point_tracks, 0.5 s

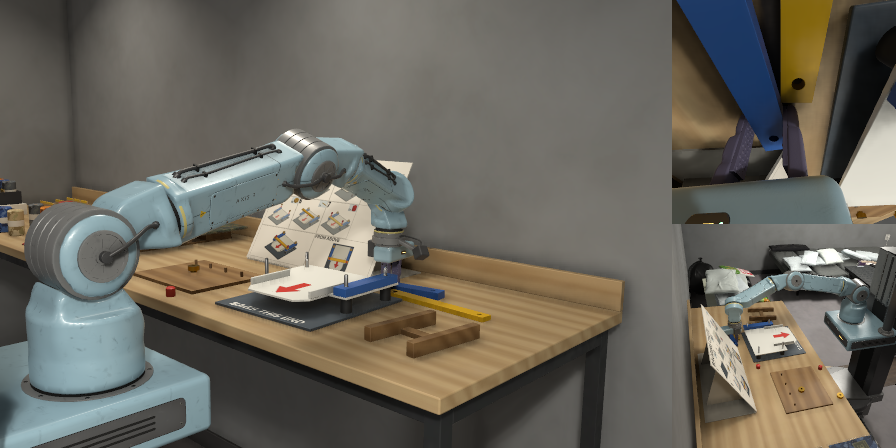R 109 130 1487, -1 99 15, -58 11 -81, 29. Base. Camera 379, 1 -99 -16
0: (387.9, 228.4, 1.469)
1: (392.3, 282.0, 1.506)
2: (380.4, 286.2, 1.467)
base: (0.000, 0.000, 0.000)

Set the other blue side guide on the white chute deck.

0: (372.2, 186.2, 1.463)
1: (375.0, 242.2, 1.486)
2: (366.6, 242.8, 1.477)
